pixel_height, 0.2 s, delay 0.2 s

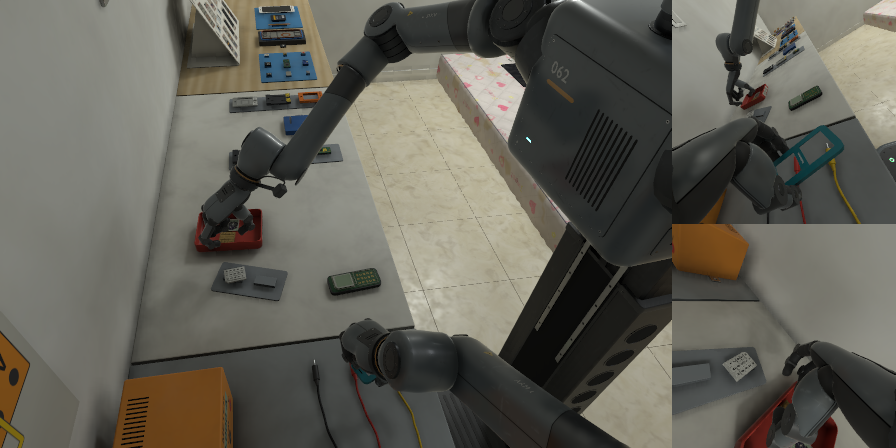R -220 732 687, -1 100 0, -87 0 -50, 27, tips 17 16 108, 27 76 109, 6 44 75, -13 40 66. L 71 704 376, 1 100 0, 53 0 -85, 43, tips 17 -17 123, 26 -76 125, 6 -76 124, -14 -43 57. Base. Camera 783, 1 70 71, 100 -2 0

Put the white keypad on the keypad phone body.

R228246053500455500501t500499499i500500500m500500499r500500500 L368363078500500500485t501483497i499509499m500508498r500500500 B500500500
